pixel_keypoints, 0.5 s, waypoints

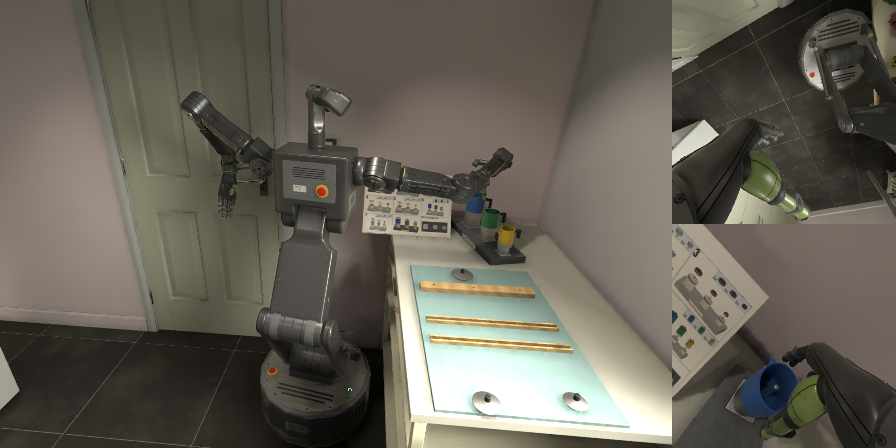R 634 -135 1749, -2 90 43, -17 -42 89, 94, tips 15 -8 124, 24 101 125, 6 102 125, -10 40 66, -21 39 60. L -441 -80 1631, 11 67 -73, 21 -74 -64, 96, tips 15 12 123, 21 -106 124, 4 -106 125, -13 -107 122, -28 -104 102. Base. Camera 785, 2 -91 -42

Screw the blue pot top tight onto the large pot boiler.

R644421504643463514635455495t501528501i499483501m500484500r500501498l500500497 L396444500394454500394486500 B500500500
